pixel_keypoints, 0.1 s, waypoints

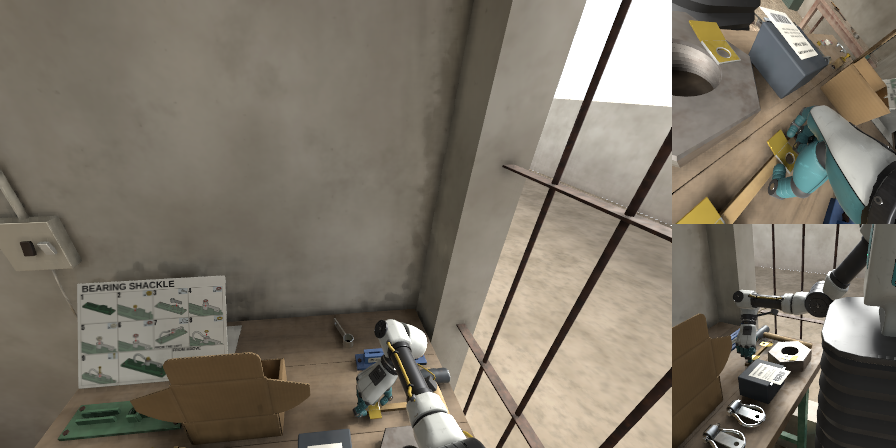R 100 499 728, 0 89 46, -89 21 -40, 27, tips 16 18 106, 16 76 108, 6 44 74, -10 40 66, -21 39 59. Base. Camera 789, 0 -88 -47

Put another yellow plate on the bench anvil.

R539735501542770499529780503t500504500i500495500m500500500r500500500l500500500 B501500500
